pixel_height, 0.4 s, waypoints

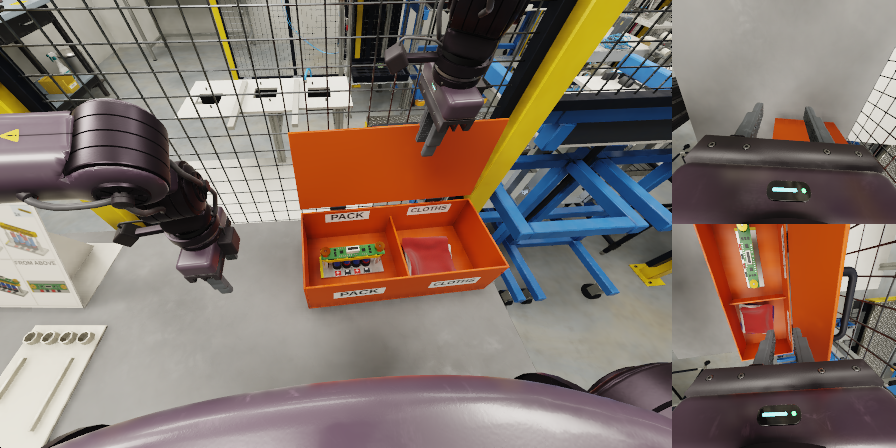R 161 269 386, -1 99 16, -12 -16 98, 25. L -202 426 213, 0 100 0, -11 0 99, 58. Base. Head -6 53. Camera 627, 0 80 60, 100 0 0

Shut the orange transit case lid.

R411114384504500501500 L227270202 B500500500
